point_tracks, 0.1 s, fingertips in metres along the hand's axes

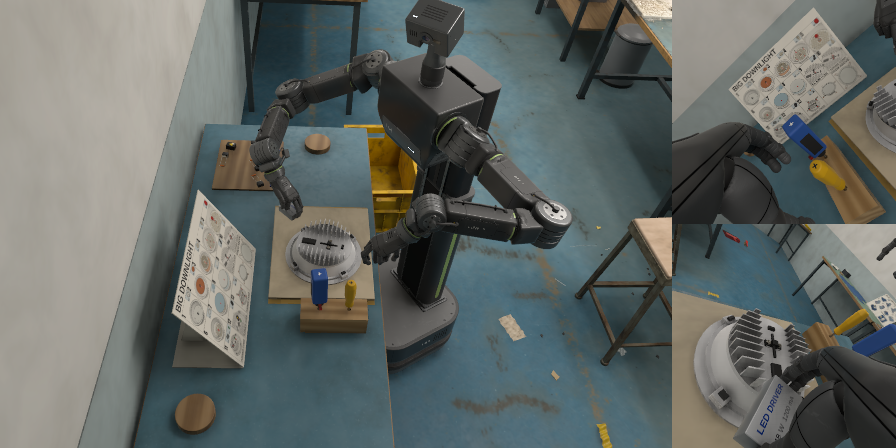R -144 -49 1785, -5 68 73, 71 54 -45, 57, tips 12 4 105, 20 74 105, 6 74 105, -8 36 47, -18 35 43. L 114 88 1450, -4 68 74, 99 -5 10, 53, tips 13 -7 104, 20 -72 105, 5 -72 105, -9 -34 55, -18 -32 50. Base. Camera 1410, 5 -68 -74
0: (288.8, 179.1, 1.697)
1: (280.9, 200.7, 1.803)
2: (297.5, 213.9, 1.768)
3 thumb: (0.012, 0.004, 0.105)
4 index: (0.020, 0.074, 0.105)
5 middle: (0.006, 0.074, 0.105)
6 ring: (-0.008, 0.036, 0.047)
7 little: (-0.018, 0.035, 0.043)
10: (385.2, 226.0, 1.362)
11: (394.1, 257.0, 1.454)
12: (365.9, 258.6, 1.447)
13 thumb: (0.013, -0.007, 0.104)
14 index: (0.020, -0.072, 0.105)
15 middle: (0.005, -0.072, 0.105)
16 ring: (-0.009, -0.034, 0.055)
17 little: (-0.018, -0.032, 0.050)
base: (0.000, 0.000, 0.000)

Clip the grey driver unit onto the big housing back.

0: (299.2, 188.2, 1.671)
1: (290.8, 212.0, 1.770)
2: (307.3, 220.7, 1.749)
3 thumb: (0.013, 0.018, 0.105)
4 index: (0.020, 0.067, 0.105)
5 middle: (0.005, 0.066, 0.104)
7 little: (-0.018, 0.035, 0.042)
10: (385.2, 226.1, 1.362)
11: (394.2, 257.1, 1.454)
12: (365.9, 258.6, 1.446)
13 thumb: (0.013, -0.006, 0.104)
16 ring: (-0.009, -0.034, 0.054)
17 little: (-0.018, -0.033, 0.049)
